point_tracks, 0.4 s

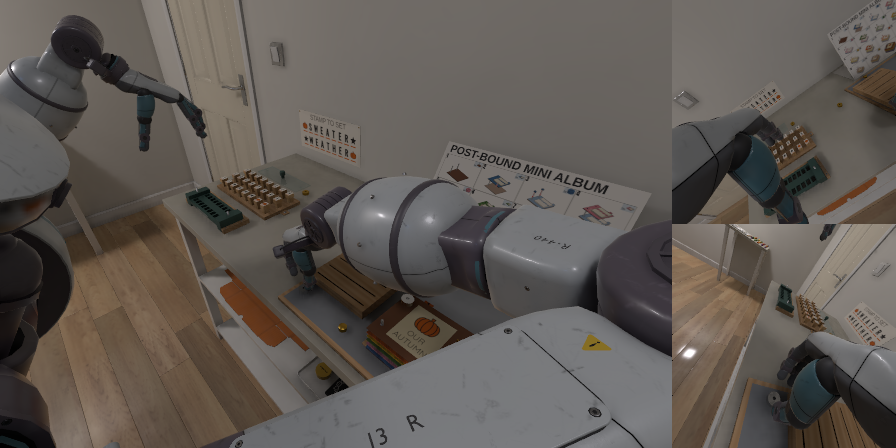R -76 118 759, 1 82 57, -46 -50 73, 37, tips 21 30 153, 34 87 154, 9 86 154. L -415 -221 841, 3 83 55, -76 38 -53, 119, tips 21 14 152, 30 -130 154, 6 -130 154. Base. Camera 1353, -3 -83 -55
0: (298.1, 232.4, 0.690)
1: (307.1, 282.1, 0.738)
2: (297.5, 267.0, 0.779)
3: (0.021, 0.030, 0.153)
4: (0.034, 0.087, 0.154)
5: (0.009, 0.086, 0.154)
10: (157.1, 86.7, 0.775)
11: (143.4, 143.4, 0.805)
12: (199.2, 130.4, 0.878)
13: (0.021, 0.014, 0.152)
14: (0.030, -0.130, 0.154)
15: (0.006, -0.130, 0.154)
base: (0.000, 0.000, 0.000)

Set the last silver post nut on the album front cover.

0: (298.6, 234.7, 0.691)
1: (307.4, 284.2, 0.739)
2: (297.8, 268.9, 0.781)
5: (0.009, 0.087, 0.154)
10: (157.2, 87.0, 0.776)
11: (143.6, 143.6, 0.805)
12: (199.3, 130.6, 0.879)
